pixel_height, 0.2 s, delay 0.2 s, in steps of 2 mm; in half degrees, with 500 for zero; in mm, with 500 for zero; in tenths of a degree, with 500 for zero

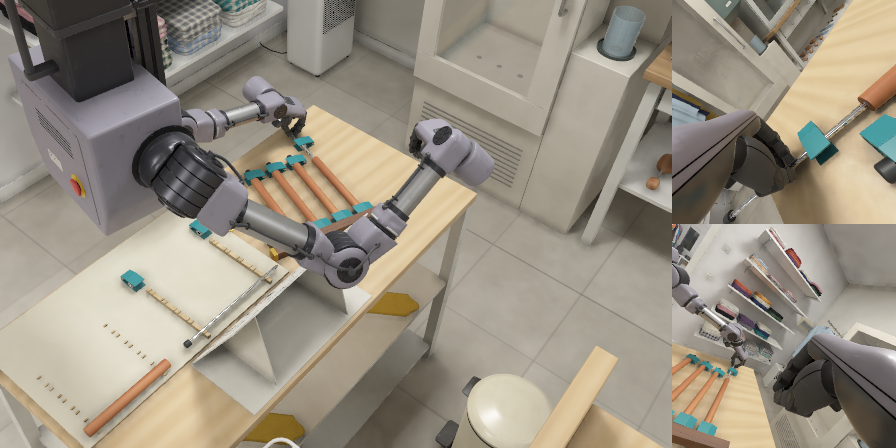R 238 1088 1264, -18 87 46, -32 -50 81, 0, tips 14 40 124, 21 50 125, 5 50 124, -12 41 60, -27 39 55. L -53 1410 1698, -4 99 15, -84 4 -53, 2, tips 15 -38 124, 21 -55 125, 5 -55 125, -12 -43 56, -28 -41 51. Base. Camera 2231, 4 73 69, 100 -5 0

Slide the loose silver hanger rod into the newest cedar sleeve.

R415149571500500500501t502504499i500498499m500499500r500500500l500500500 L300141410499500500498t502484494i499511495m500505498r500500500l500500500 B500500500
